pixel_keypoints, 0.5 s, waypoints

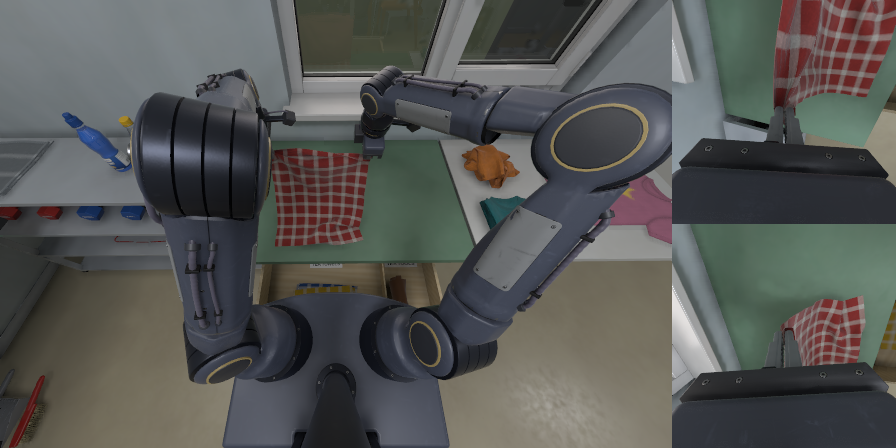R 90 -202 645, 0 21 98, 0 98 -21, 2. L -191 -203 645, 0 20 98, -1 98 -20, 2. Base. Head 0 60. Camera 1481, 0 -50 -87

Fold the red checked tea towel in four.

R543346349534387378534395381 L405346349425393380425385378 B500500500
